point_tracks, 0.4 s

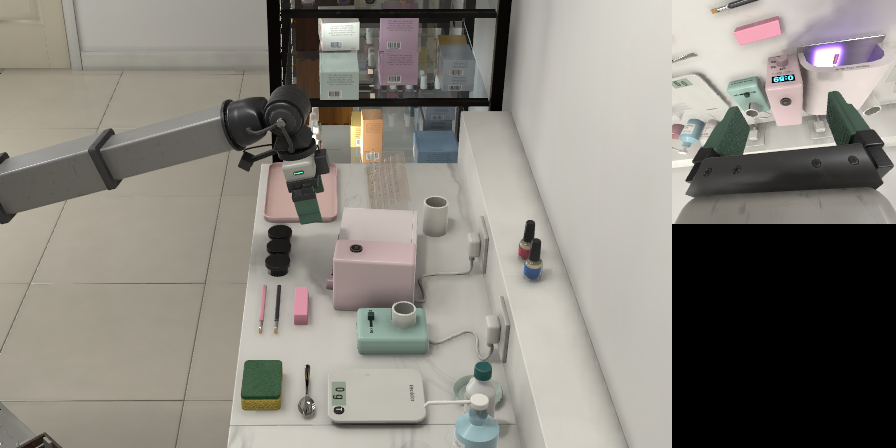R -44 -41 1848, 22 84 51, 3 -52 85, 94. Camera 1145, 0 -85 -52
0: (294.6, 142.2, 1.787)
1: (308.9, 216.8, 1.799)
2: (311.7, 184.9, 1.897)

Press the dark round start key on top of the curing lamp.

0: (292.2, 141.6, 1.787)
1: (306.4, 216.2, 1.800)
2: (309.4, 184.4, 1.897)
